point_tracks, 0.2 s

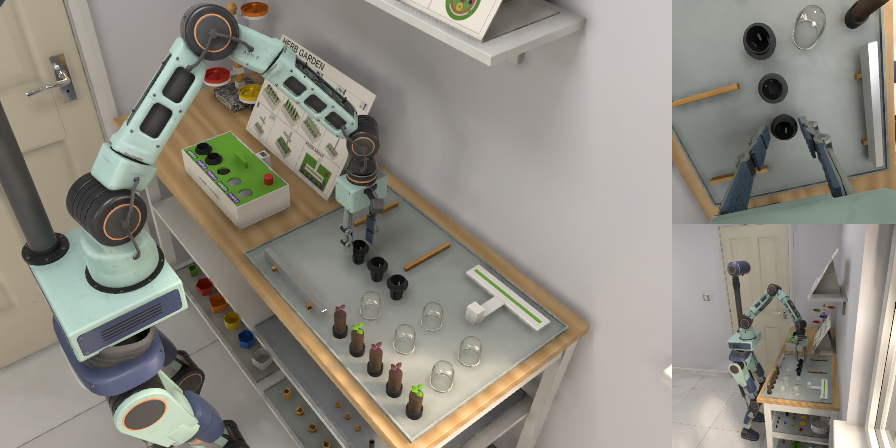R 53 37 1429, 0 74 67, -80 40 -44, 52. Base. Camera 1058, 0 -74 -67
0: (359.9, 198.5, 1.349)
1: (371.0, 232.8, 1.445)
2: (345.9, 245.8, 1.413)
base: (0.000, 0.000, 0.000)

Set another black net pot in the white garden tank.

0: (359.8, 200.0, 1.351)
1: (370.9, 234.0, 1.448)
2: (345.9, 247.1, 1.416)
